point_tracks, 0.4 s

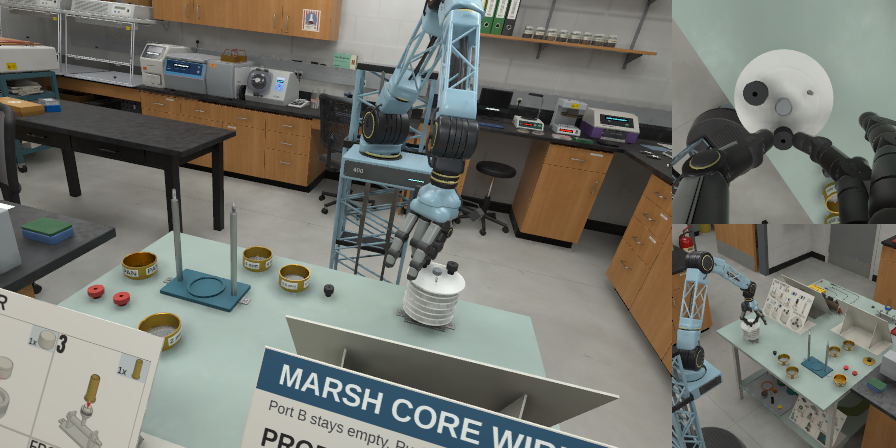R 214 71 953, -11 90 43, -72 23 -65, 20, tips 0 -23 175, 30 95 176, 0 20 177, -30 97 175. Base. Camera 619, 11 -90 -43
0: (436.7, 206.5, 0.901)
1: (430.6, 250.8, 0.966)
2: (421.0, 255.4, 0.940)
3: (0.000, -0.023, 0.175)
4: (0.030, 0.095, 0.176)
5: (0.000, 0.020, 0.177)
6: (-0.030, 0.097, 0.175)
base: (0.000, 0.000, 0.000)

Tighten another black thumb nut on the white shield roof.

0: (436.9, 206.6, 0.902)
1: (431.2, 253.7, 0.953)
2: (420.4, 252.5, 0.952)
3: (0.000, -0.022, 0.175)
5: (0.000, 0.018, 0.177)
